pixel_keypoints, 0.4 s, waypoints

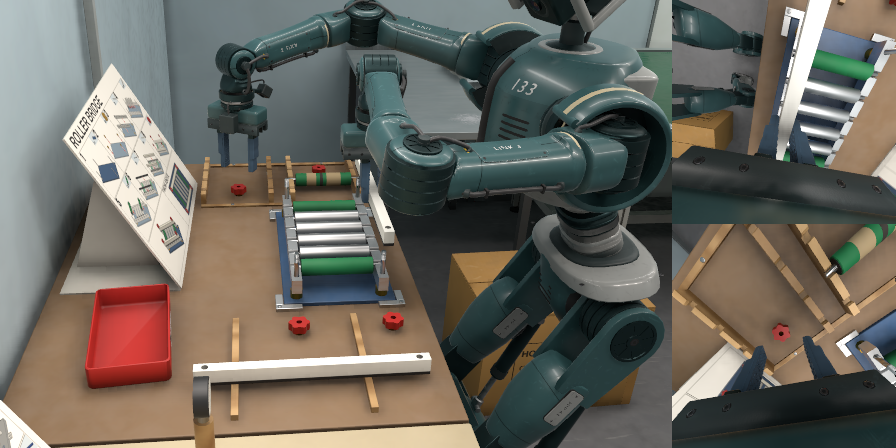R -198 -125 1493, -3 89 45, 93 19 -32, 52. L 63 -51 1248, -2 89 45, -99 3 -11, 15. Base. Camera 647, 3 -89 -45

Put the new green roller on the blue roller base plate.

R400331507386410507417419506 L537364519528461519540461517 B500500500
